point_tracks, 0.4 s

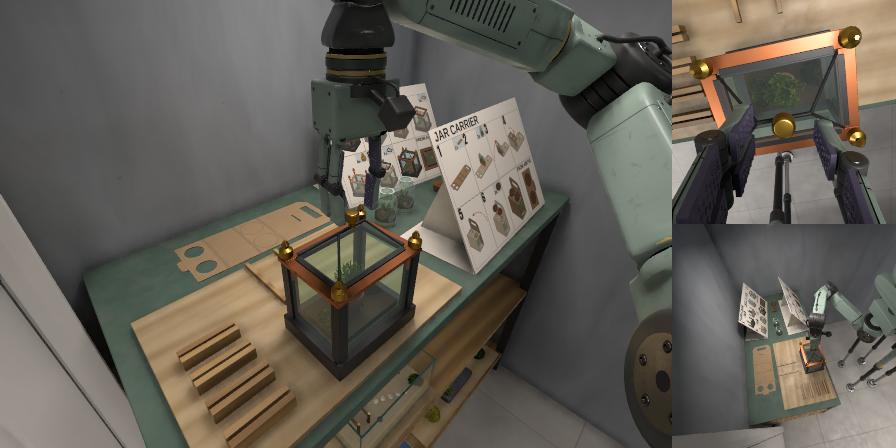R 22 -30 426, 1 85 53, 86 -28 43, 47. Base. Camera 444, -1 -85 -53
0: (353.9, 104.2, 0.362)
1: (329.3, 206.3, 0.412)
2: (372.6, 193.7, 0.441)
base: (0.000, 0.000, 0.000)

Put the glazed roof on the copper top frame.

0: (391.6, 50.8, 0.305)
1: (349.1, 179.3, 0.349)
2: (412.8, 162.7, 0.388)
